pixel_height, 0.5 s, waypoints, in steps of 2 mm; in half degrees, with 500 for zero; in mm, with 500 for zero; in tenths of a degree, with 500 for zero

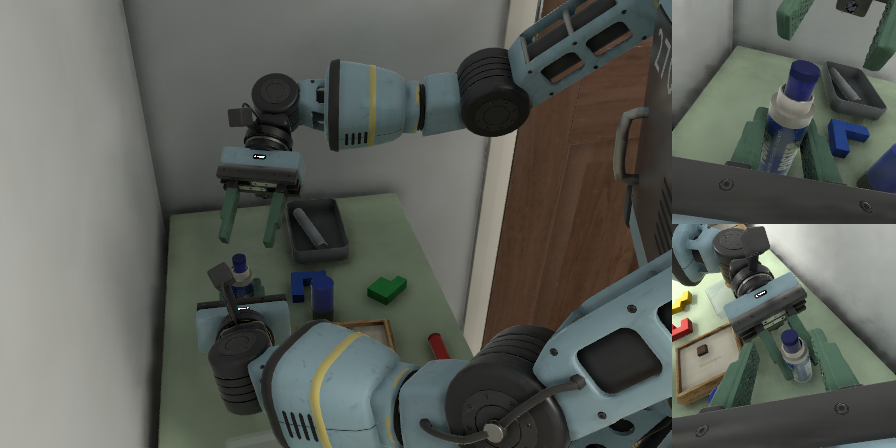R -121 510 717, -16 52 -84, -98 1 19, 50. L -132 589 699, -16 25 96, 99 0 16, 30. Base. Camera 1405, 0 57 82, 100 1 0

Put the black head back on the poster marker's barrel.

R285238442563488491500 L242289408500500500470 B500500500
